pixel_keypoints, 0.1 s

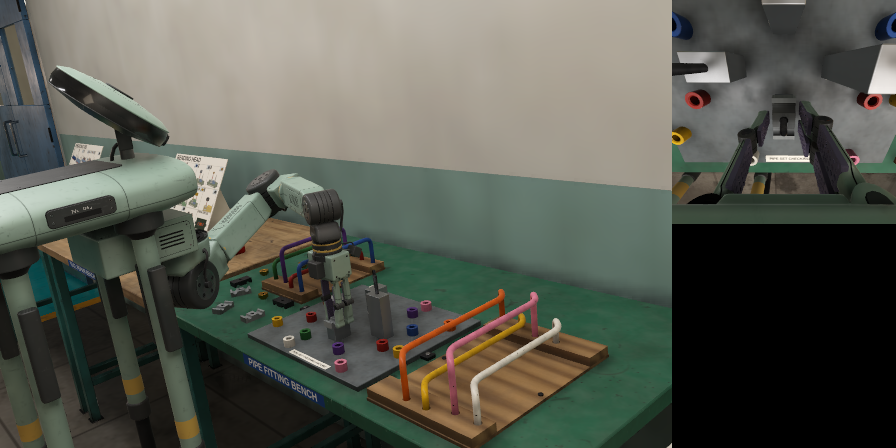R 2 199 1503, 13 95 27, 62 13 -77, 37. Base. Camera 652, -13 -95 -27

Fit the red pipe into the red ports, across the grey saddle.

R493553499491625501509635497 B500500500
